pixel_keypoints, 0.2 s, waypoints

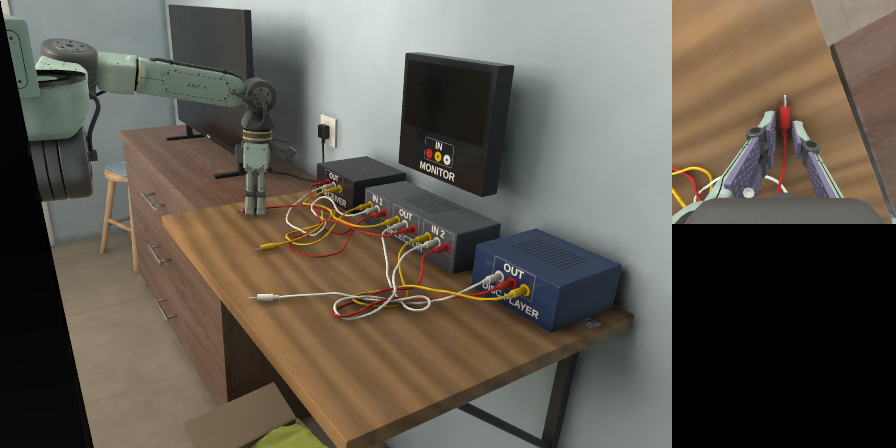R -182 -43 1243, -7 94 33, -6 -33 94, 20. Base. Camera 458, 2 -92 -38

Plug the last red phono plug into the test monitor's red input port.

R421394501419477498420468503 B500500500
